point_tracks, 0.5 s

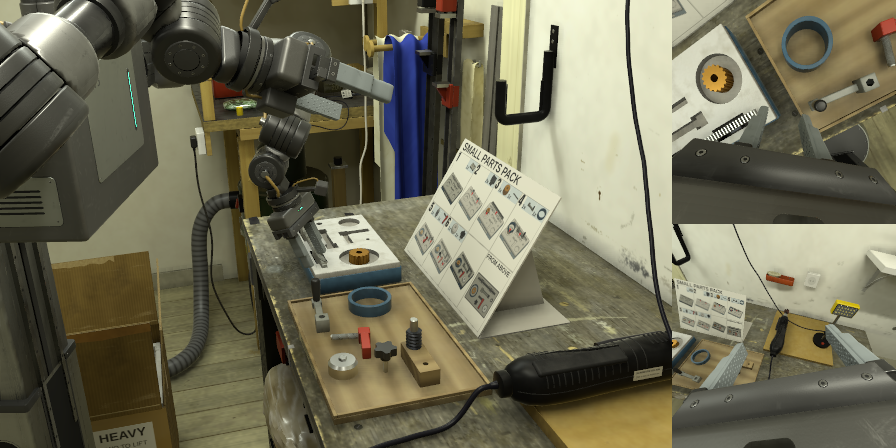R 22 -145 851, 86 24 45, 47 -3 -88, 110. L -46 63 1489, 41 85 33, -46 51 -73, 44. Camera 722, -4 -92 -38
0: (261.7, 66.0, 0.797)
1: (328.4, 109.8, 0.908)
2: (382.9, 89.7, 0.793)
10: (287.4, 203.9, 1.450)
11: (305.1, 262.2, 1.466)
12: (319.9, 245.5, 1.513)

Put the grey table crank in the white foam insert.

0: (261.5, 65.9, 0.797)
1: (328.2, 109.6, 0.908)
2: (382.6, 89.5, 0.794)
10: (291.0, 215.7, 1.386)
11: (311.9, 276.7, 1.389)
12: (318.8, 263.0, 1.447)
